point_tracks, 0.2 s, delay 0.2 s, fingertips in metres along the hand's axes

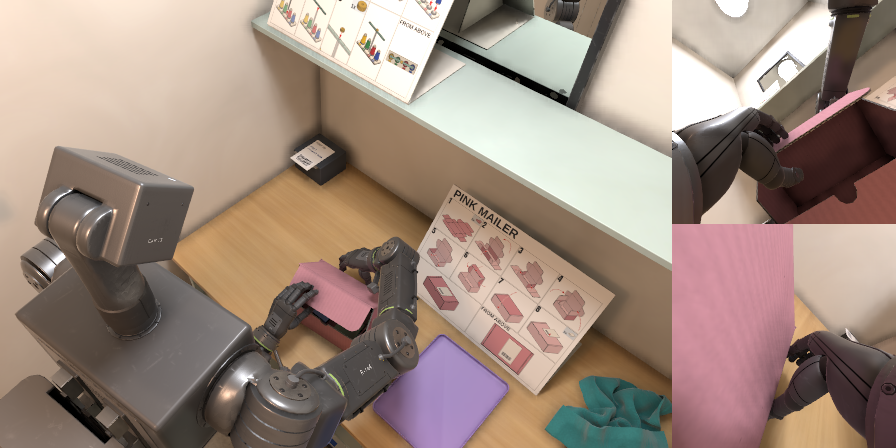R 49 137 1369, -4 62 78, -77 -52 37, 69, tips 9 0 105, 16 81 106, 4 82 106, -10 84 102, -23 83 89. L -56 174 1245, 70 -37 61, -13 77 62, 45, tips 13 -12 104, 18 -68 105, 2 -72 104, -10 -70 101, -23 -66 92. Base. Camera 2052, 0 -64 -77
0: (358.0, 250.2, 1.274)
1: (368.6, 288.1, 1.352)
2: (340.8, 268.2, 1.385)
3 thumb: (0.009, 0.000, 0.105)
4 index: (0.016, 0.081, 0.106)
5 middle: (0.004, 0.082, 0.106)
6 ring: (-0.010, 0.084, 0.102)
7 little: (-0.023, 0.083, 0.089)
10: (269.7, 325.3, 1.172)
11: (309.1, 309.4, 1.266)
12: (312.0, 289.8, 1.225)
13 thumb: (0.013, -0.012, 0.104)
14 index: (0.018, -0.068, 0.105)
15 middle: (0.002, -0.072, 0.104)
16 ring: (-0.010, -0.070, 0.101)
17 little: (-0.023, -0.066, 0.092)
base: (0.000, 0.000, 0.000)

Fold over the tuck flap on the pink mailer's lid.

0: (357.8, 250.8, 1.274)
1: (369.1, 289.3, 1.351)
2: (339.8, 268.3, 1.386)
3 thumb: (0.013, -0.004, 0.105)
4 index: (0.018, 0.083, 0.106)
5 middle: (0.004, 0.083, 0.106)
10: (269.9, 323.7, 1.170)
11: (308.6, 310.3, 1.264)
12: (312.5, 291.9, 1.232)
13 thumb: (0.013, -0.014, 0.104)
14 index: (0.018, -0.064, 0.105)
15 middle: (0.006, -0.066, 0.105)
16 ring: (-0.011, -0.064, 0.102)
17 little: (-0.023, -0.067, 0.092)
